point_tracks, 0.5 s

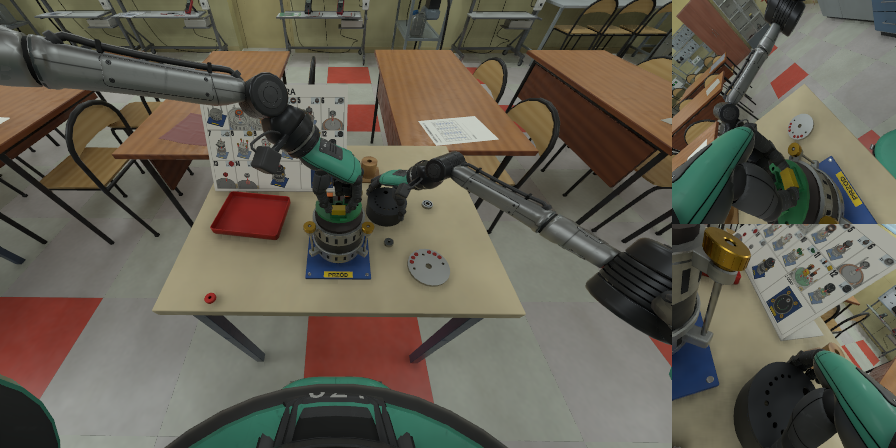R 141 -57 696, -4 62 79, -63 -63 46, 96, tips 15 -14 121, 21 108 122, 4 107 126, -13 104 123, -28 103 103. L 6 -31 461, 0 63 77, -100 -1 0, 10, tips 15 -28 124, 15 -63 125, 7 -44 67, -10 -40 60, -21 -39 54. Base. Head 0 48. Camera 1366, 0 -63 -78
0: (393.7, 170.3, 0.601)
1: (399.1, 215.7, 0.669)
2: (370.0, 191.8, 0.722)
3: (0.015, -0.014, 0.121)
4: (0.021, 0.108, 0.122)
5: (0.004, 0.107, 0.126)
6: (-0.013, 0.104, 0.123)
7: (-0.028, 0.103, 0.103)
10: (339.1, 152.4, 0.368)
11: (330.3, 206.5, 0.461)
12: (346.1, 206.6, 0.461)
13: (0.015, -0.028, 0.124)
14: (0.015, -0.063, 0.125)
15: (0.007, -0.044, 0.067)
16: (-0.010, -0.040, 0.060)
17: (-0.021, -0.039, 0.054)
base: (0.000, 0.000, 0.000)
head: (-0.002, 0.837)

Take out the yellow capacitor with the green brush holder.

0: (393.6, 170.6, 0.602)
1: (398.4, 215.4, 0.671)
2: (370.5, 192.4, 0.722)
3: (0.014, 0.000, 0.124)
4: (0.020, 0.101, 0.124)
5: (0.005, 0.095, 0.127)
6: (-0.012, 0.099, 0.124)
10: (339.1, 146.0, 0.360)
11: (332.8, 202.4, 0.453)
12: (343.5, 202.5, 0.452)
13: (0.017, -0.050, 0.117)
14: (0.019, -0.040, 0.117)
15: (0.007, -0.045, 0.062)
16: (-0.010, -0.041, 0.057)
17: (-0.021, -0.041, 0.051)
